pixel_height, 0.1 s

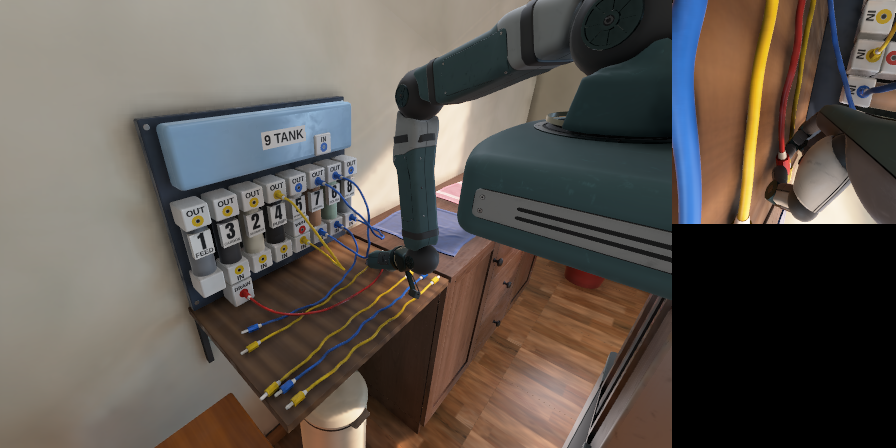R 134 545 798, 26 62 74, -95 0 33, 4, tips 18 33 106, 18 59 108, 7 45 63. Camera 550, -1 45 89, 100 2 0

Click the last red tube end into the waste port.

R383264004500500500496t503522486i505480486m500499502
